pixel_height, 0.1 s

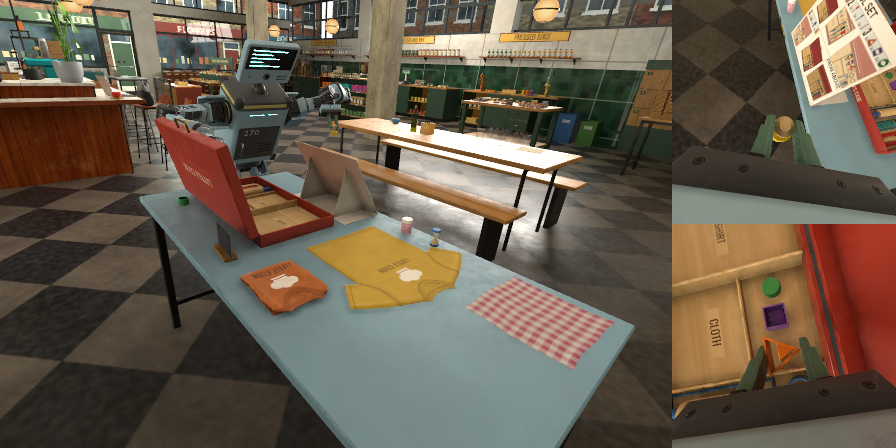R -443 514 1429, 30 88 -37, -77 -1 -64, 43. L 2 297 1939, 23 74 -63, -94 0 -33, 25. Base. Camera 588, 2 41 91, 100 -4 0

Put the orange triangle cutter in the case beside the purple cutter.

R227191072500500500485 L333125290500500500486 B500500500
